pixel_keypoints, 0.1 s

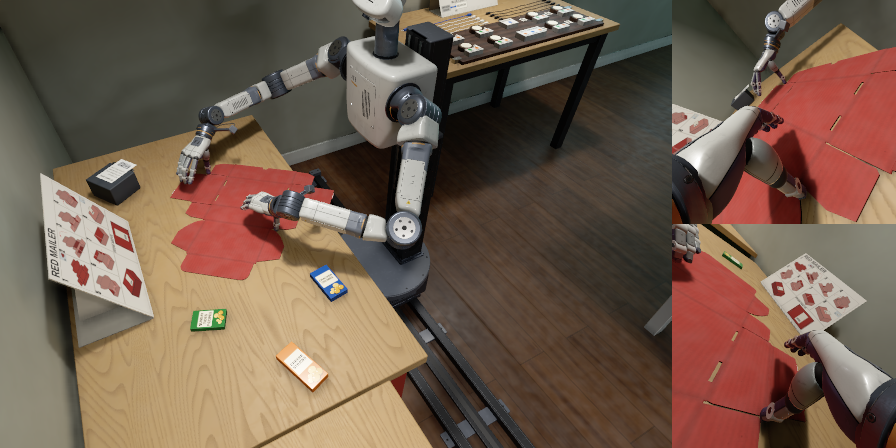R -490 -171 1603, -11 90 42, -32 37 -87, 96, tips 16 -13 122, 21 106 124, 4 106 125, -13 107 122, -28 104 102. L -234 -27 1460, -22 52 82, 71 67 -23, 96, tips 14 13 122, 21 -106 124, 4 -106 125, -13 -107 122, -28 -104 102. Base. Camera 1041, -1 -71 -71

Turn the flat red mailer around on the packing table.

R374374511384415511368429511t502500500r500500500 L422464487431514489405480484t497499500 B500500500
